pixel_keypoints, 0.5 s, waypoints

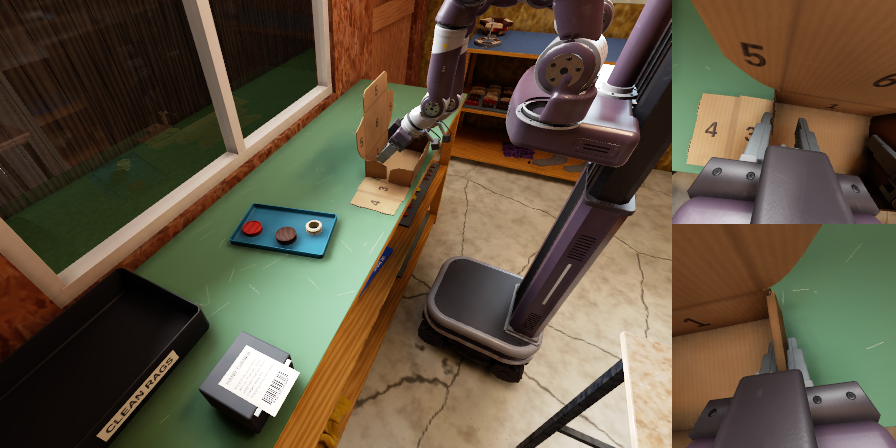R 247 -296 1214, -51 42 75, 44 -63 65, 14. L 151 -216 1038, -48 44 76, 45 -62 64, 36. Base. Camera 648, -4 -73 -68

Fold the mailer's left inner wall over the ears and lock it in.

R590346502565381504567376498 L571354490549386491543399490 B500500500
